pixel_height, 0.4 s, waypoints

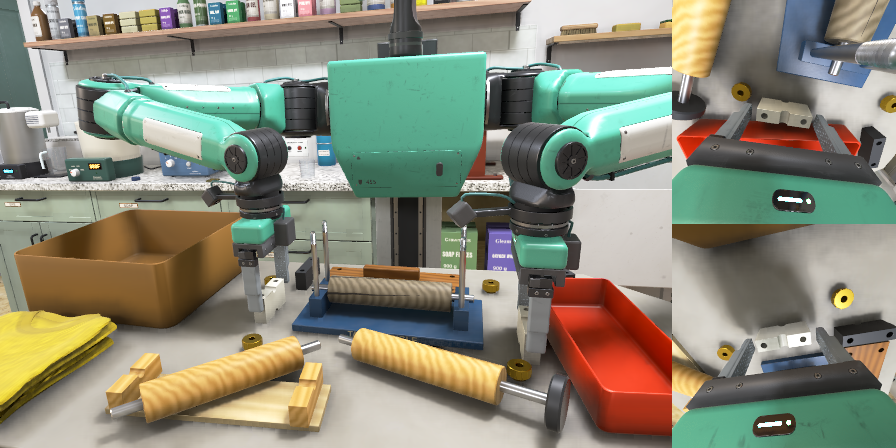R -118 294 652, 0 100 1, 28 -1 96, 92. L 231 294 518, 0 100 1, 27 -1 96, 92. Base. Camera 334, -1 29 96, 100 5 0

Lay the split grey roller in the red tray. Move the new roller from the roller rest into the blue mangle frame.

R263274072500490500494 L528268108500500500497 B500500500
